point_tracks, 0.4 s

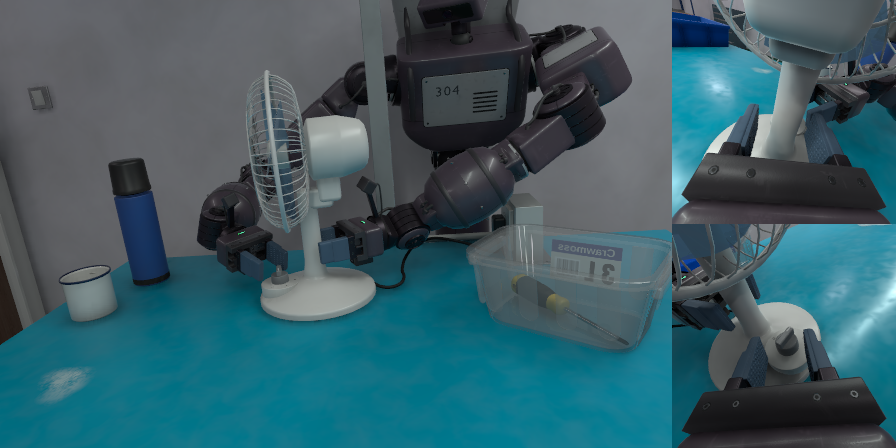R -121 73 892, 71 36 -60, -70 28 -66, 46. L -28 41 870, -93 20 -29, -34 -23 91, 58. Camera 1113, -11 -96 -27
0: (230.4, 238.1, 0.964)
1: (282.8, 257.1, 0.914)
2: (254.2, 269.1, 0.870)
10: (380.3, 231.6, 0.906)
11: (312.8, 240.1, 0.906)
12: (326.3, 251.9, 0.835)

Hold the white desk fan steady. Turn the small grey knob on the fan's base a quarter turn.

0: (211.3, 223.0, 0.996)
1: (261.2, 240.2, 0.946)
2: (232.7, 251.7, 0.903)
10: (407.7, 208.4, 0.935)
11: (343.8, 224.6, 0.933)
12: (362.2, 235.3, 0.863)
